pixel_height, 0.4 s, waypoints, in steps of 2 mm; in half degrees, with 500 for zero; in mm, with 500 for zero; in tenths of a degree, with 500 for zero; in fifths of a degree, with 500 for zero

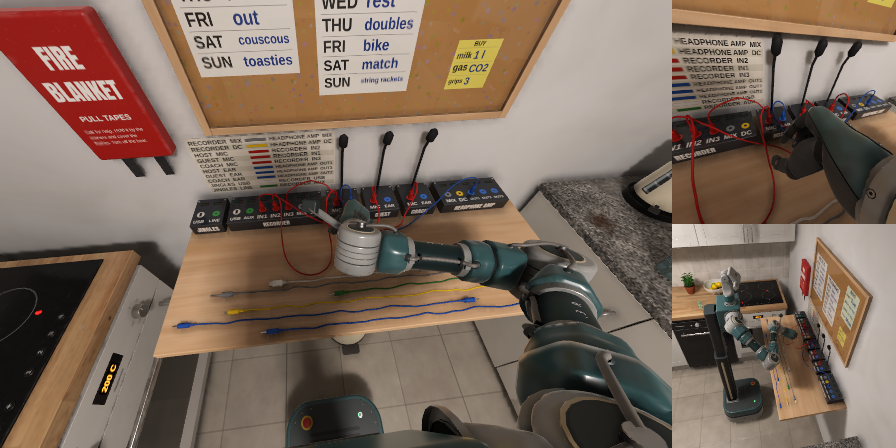R -1 482 383, -39 84 37, 51 -13 85, 11, tips 15 28 125, 15 66 125, 6 43 74, -10 40 66, -21 39 60. Base. Head -7 52. Camera 1538, 0 78 62, 100 0 0

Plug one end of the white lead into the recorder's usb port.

R296245523485457476501t500500500i500500500m500500499r500500499l500500500 B500500500
